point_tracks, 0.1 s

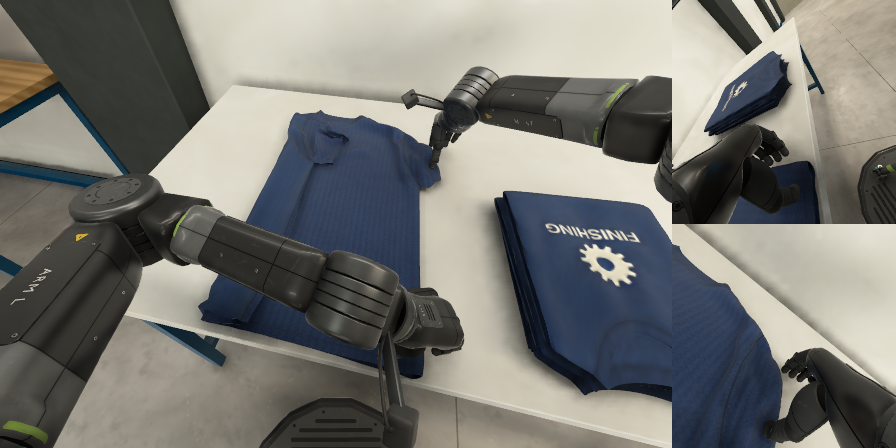R 244 -178 689, 0 62 79, 26 -76 60, 72, tips 15 3 124, 21 90 126, 4 90 125, -13 91 122, -28 93 108. L 121 185 409, 0 62 79, -99 13 -10, 42, tips 15 -18 124, 21 -75 125, 4 -75 125, -12 -76 122, -28 -78 109. Base. Head 0 43. Camera 467, 0 -62 -79
0: (448.3, 105.7, 0.595)
1: (432.1, 163.2, 0.662)
2: (433.8, 140.7, 0.717)
3: (0.015, 0.003, 0.124)
4: (0.021, 0.090, 0.126)
5: (0.004, 0.090, 0.125)
6: (-0.013, 0.091, 0.122)
7: (-0.028, 0.093, 0.108)
10: (441.4, 321.0, 0.314)
11: (396.5, 352.0, 0.406)
12: (436.6, 344.5, 0.412)
13: (0.015, -0.018, 0.124)
14: (0.021, -0.075, 0.125)
15: (0.004, -0.075, 0.125)
16: (-0.012, -0.076, 0.122)
17: (-0.028, -0.078, 0.109)
base: (0.000, 0.000, 0.000)
head: (-0.001, 0.753)

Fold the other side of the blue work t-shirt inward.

0: (446.7, 109.7, 0.603)
1: (430.8, 166.1, 0.670)
2: (432.6, 143.5, 0.725)
5: (0.004, 0.091, 0.125)
10: (440.4, 323.9, 0.321)
11: (396.6, 353.6, 0.413)
12: (436.2, 346.1, 0.419)
13: (0.015, -0.018, 0.125)
14: (0.021, -0.076, 0.125)
